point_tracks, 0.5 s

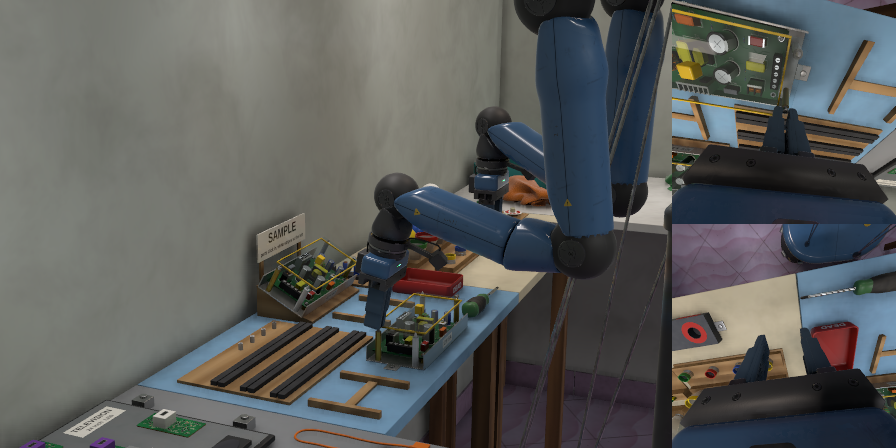R 327 11 2128, 1 97 24, -42 22 -88, 45. L 67 163 1715, -15 94 31, -43 22 -88, 8. Base. Camera 650, -1 -97 -24
0: (491.1, 172.6, 2.099)
1: (493.7, 224.8, 2.157)
2: (485.0, 231.8, 2.100)
10: (385.6, 253.0, 1.677)
11: (370.8, 320.8, 1.702)
12: (377.1, 315.8, 1.727)
base: (0.000, 0.000, 0.000)

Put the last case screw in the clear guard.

0: (490.8, 172.7, 2.100)
1: (493.4, 224.9, 2.157)
2: (484.7, 231.9, 2.100)
10: (385.5, 253.2, 1.677)
11: (368.9, 322.4, 1.696)
12: (378.8, 314.6, 1.734)
